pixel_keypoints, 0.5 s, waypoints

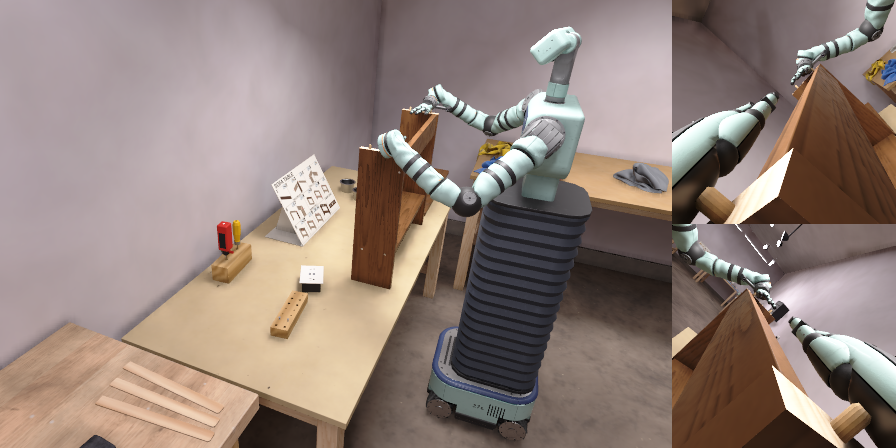R 350 -422 1998, -36 93 0, -47 -18 -86, 25, tips 47 87 63, 23 121 81, 4 129 86. L 200 -245 1657, 2 48 87, -12 87 -48, 24, tips 47 -87 62, 23 -120 81, 3 -129 86. Base. Camera 1787, 4 -88 -47

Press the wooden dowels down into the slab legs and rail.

R590316503581357500578353505t500500500i500501499m500500500 L557367506554408504555390507t500501500i500500500m500500500 B500499500
